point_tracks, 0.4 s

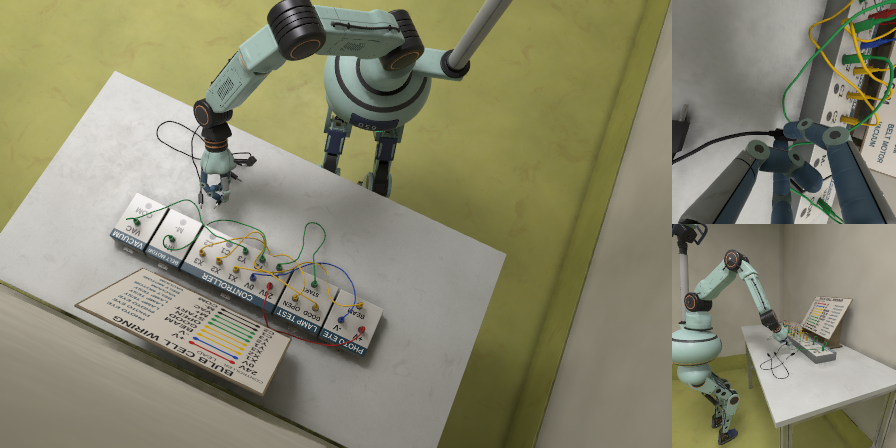R -316 -74 1539, -3 84 54, -53 45 -72, 17, tips 0 27 99, 10 2 142, -12 2 142. Base. Camera 1531, 11 -30 -95
0: (216.7, 157.1, 1.474)
1: (225.0, 193.6, 1.552)
2: (216.0, 199.1, 1.525)
3: (0.000, 0.027, 0.099)
4: (0.010, 0.002, 0.142)
5: (-0.012, 0.002, 0.142)
base: (0.000, 0.000, 0.000)

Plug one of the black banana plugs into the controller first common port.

0: (219.1, 158.8, 1.470)
1: (225.9, 198.0, 1.536)
2: (218.8, 200.3, 1.523)
3: (0.000, 0.028, 0.100)
4: (-0.003, 0.000, 0.135)
5: (0.002, 0.000, 0.135)
